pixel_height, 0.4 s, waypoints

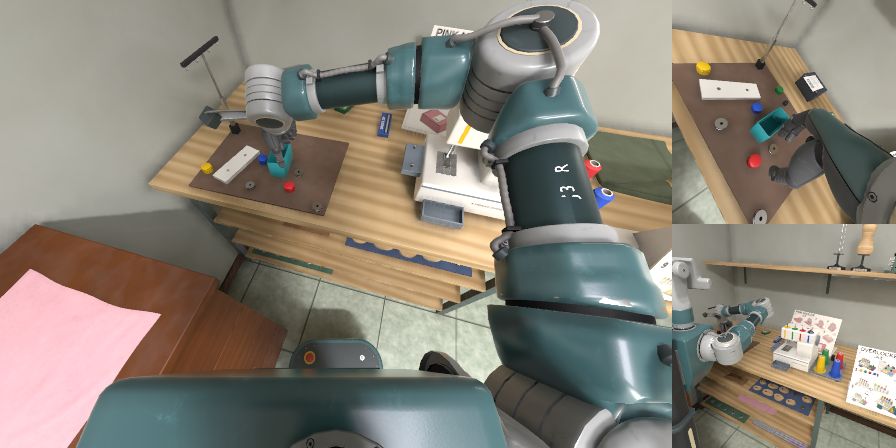R -143 394 444, 1 100 0, -24 0 97, 47, tips 15 16 125, 24 77 125, 6 78 126, -10 40 66, -21 39 60. Base. Head 0 59. Camera 542, 0 86 52, 100 0 0

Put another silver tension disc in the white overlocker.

R245175055501489501501t500500500i500500500m500501500r500500500l500500500 B500500500
